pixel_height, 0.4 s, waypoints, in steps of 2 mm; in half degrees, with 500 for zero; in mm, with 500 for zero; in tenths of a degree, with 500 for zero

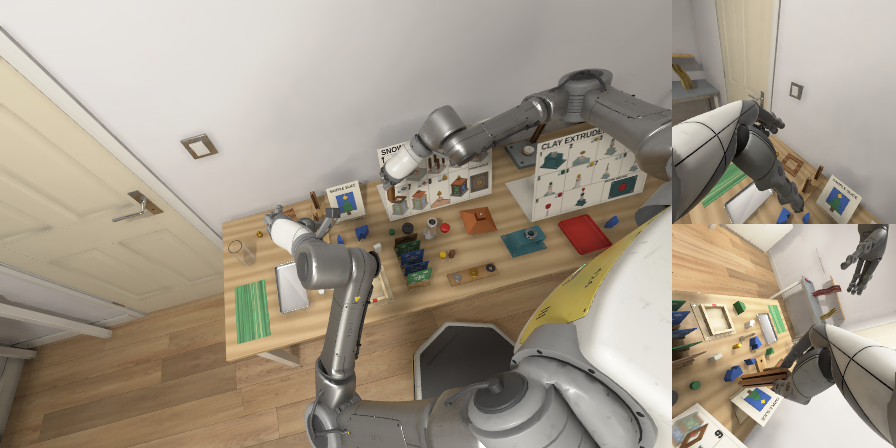R 53 744 566, -25 91 33, -79 0 -61, 3, tips 16 38 134, 19 66 135, 7 48 68, -11 46 61. L -173 596 375, 11 72 68, 96 11 -27, 104, tips 9 10 133, 25 -112 135, 6 -113 135, -11 -113 131. Base. Camera 1853, -13 86 50, 99 15 0

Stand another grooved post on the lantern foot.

R390181555500500500497t507521492i501480493m500499500r500499500 L302215629500500500500 B491401422
